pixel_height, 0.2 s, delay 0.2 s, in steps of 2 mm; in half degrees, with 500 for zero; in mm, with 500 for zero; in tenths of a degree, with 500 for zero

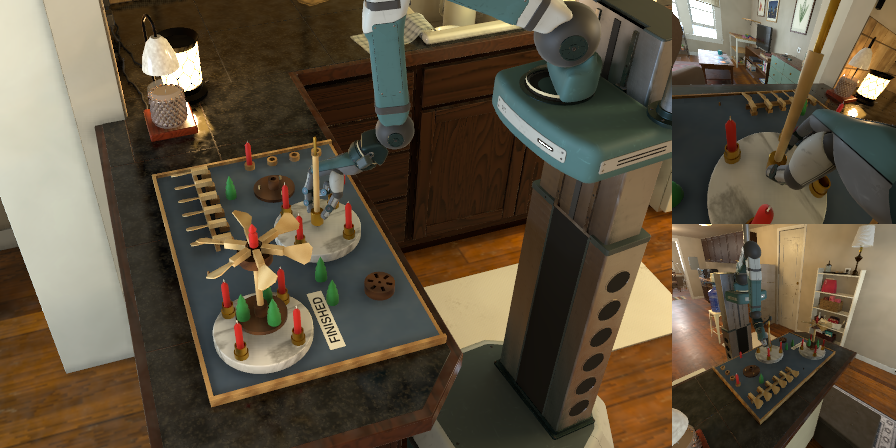R -51 1018 1249, -25 89 -38, -85 -2 53, 11, tips 17 29 124, 15 64 125, 7 45 62. Base. Camera 2008, -1 65 76, 100 1 0

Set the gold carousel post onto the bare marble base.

R317211491500500500489t502521494i504479493m500500500 B500500500
